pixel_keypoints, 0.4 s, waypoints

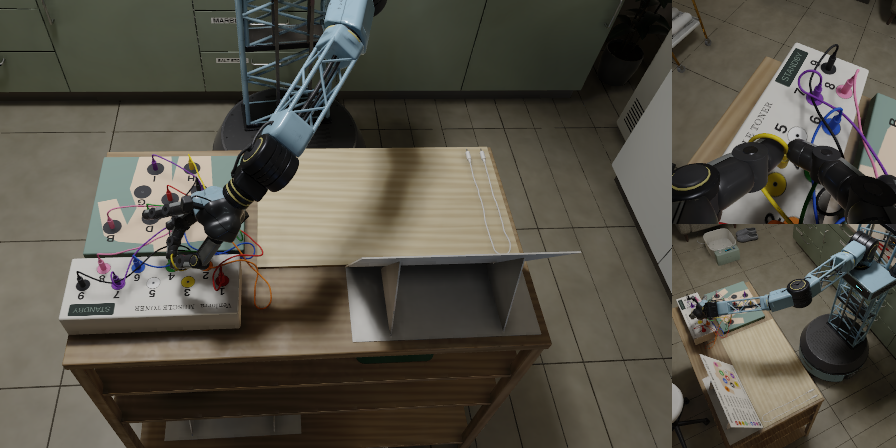R -317 63 1196, -70 63 32, -45 -75 48, 0, tips 0 -12 176, 30 105 172, 0 11 179, -30 95 176. Base. Camera 1970, 6 -60 -80

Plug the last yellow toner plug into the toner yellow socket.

R380496505343557505341548503t500508496i500503498m500487495r500500500 B500500500
